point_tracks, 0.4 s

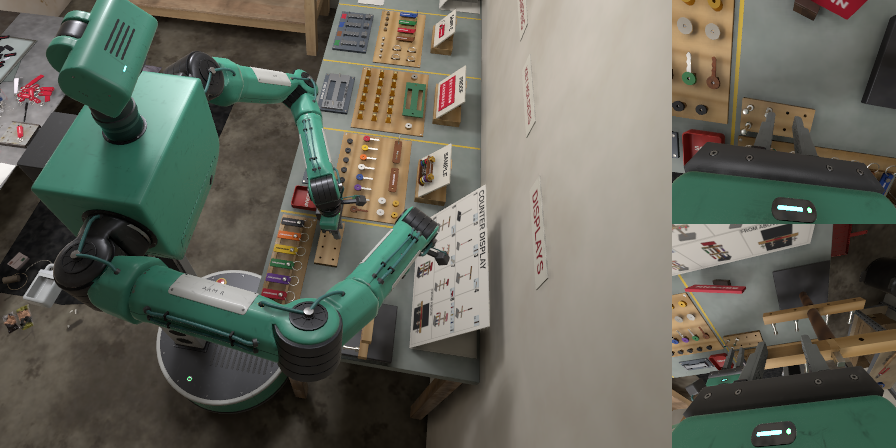R 124 110 1122, -21 48 85, -16 84 -52, 50. L 6 21 1382, 18 54 83, -17 84 -51, 27. Base. Camera 1299, 1 -52 -85
0: (401.0, 245.9, 1.020)
1: (386.2, 254.7, 1.141)
2: (383.3, 280.0, 1.104)
10: (329.6, 207.7, 1.283)
11: (335.8, 236.3, 1.370)
12: (338.3, 223.4, 1.394)
base: (0.000, 0.000, 0.000)

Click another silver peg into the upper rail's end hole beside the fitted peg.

0: (401.1, 245.8, 1.021)
1: (386.3, 254.6, 1.141)
2: (383.3, 279.9, 1.104)
10: (336.3, 203.3, 1.312)
11: (334.9, 231.0, 1.402)
12: (337.5, 218.5, 1.426)
